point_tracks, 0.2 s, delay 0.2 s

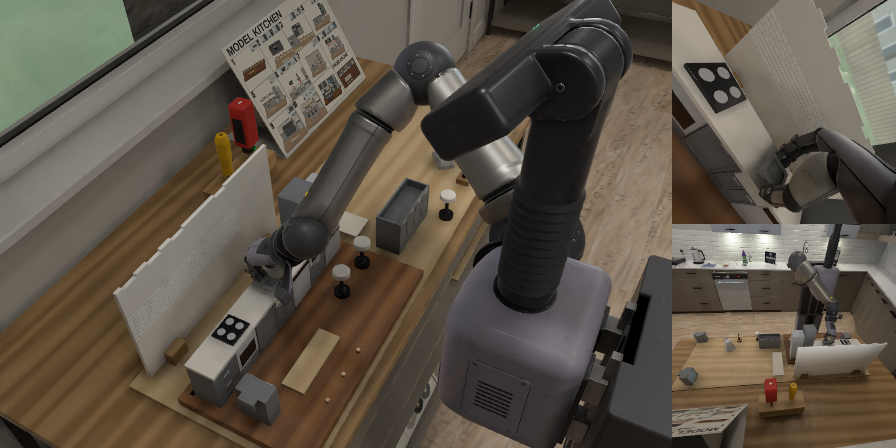R -115 97 1145, 12 57 81, -88 -32 35, 30, tips 12 16 104, 19 59 105, 5 59 106, -8 37 47. Base. Camera 993, -4 -72 -69
0: (254.5, 240.7, 1.047)
1: (281.7, 282.9, 1.136)
2: (257.6, 273.0, 1.153)
3: (0.012, 0.016, 0.104)
4: (0.019, 0.059, 0.105)
5: (0.005, 0.059, 0.106)
6: (-0.008, 0.037, 0.047)
base: (0.000, 0.000, 0.000)

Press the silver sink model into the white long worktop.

0: (254.5, 240.9, 1.047)
1: (285.1, 284.4, 1.134)
2: (254.6, 272.0, 1.156)
3: (0.012, 0.011, 0.104)
4: (0.020, 0.069, 0.105)
5: (0.005, 0.067, 0.105)
6: (-0.008, 0.036, 0.051)
